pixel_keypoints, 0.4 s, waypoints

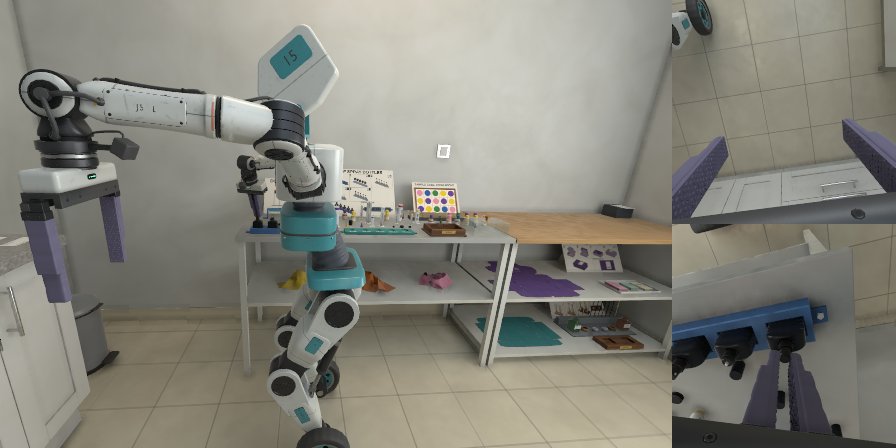R -370 -51 1477, 5 81 58, -96 -12 25, 11. L -386 76 493, -4 96 28, 9 28 -96, 128. Base. Camera 469, 4 -96 -28

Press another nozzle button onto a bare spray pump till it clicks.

R416450501427484499418482502 L243458500 B501500500
